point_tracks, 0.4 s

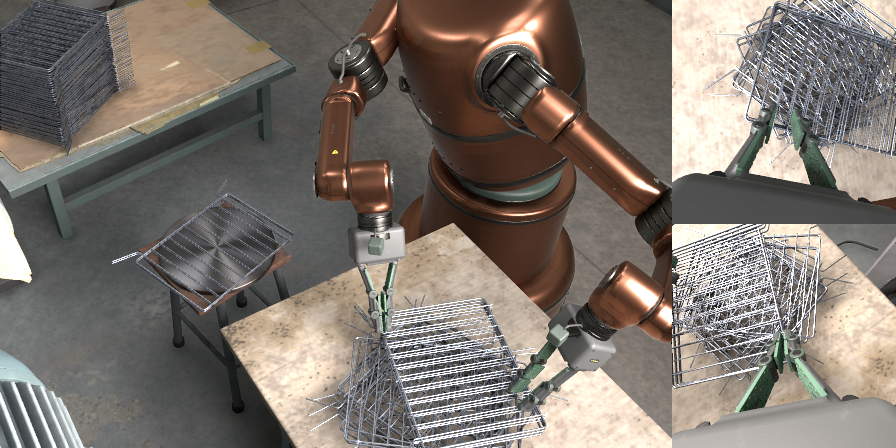R 86 182 1467, 8 97 22, -97 13 -19, 3. L 328 292 1360, -47 71 53, -23 -68 70, 27. Camera 1785, 3 -70 -71
0: (376.7, 258.4, 1.440)
1: (387.2, 319.3, 1.469)
2: (375.1, 321.2, 1.464)
10: (567.9, 348.5, 1.296)
11: (519.3, 380.4, 1.377)
12: (530.0, 402.8, 1.344)

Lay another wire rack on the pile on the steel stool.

0: (377.4, 255.2, 1.434)
1: (387.2, 316.6, 1.462)
2: (376.8, 318.2, 1.458)
10: (569.2, 345.5, 1.289)
11: (522.1, 381.3, 1.364)
12: (529.4, 396.5, 1.342)
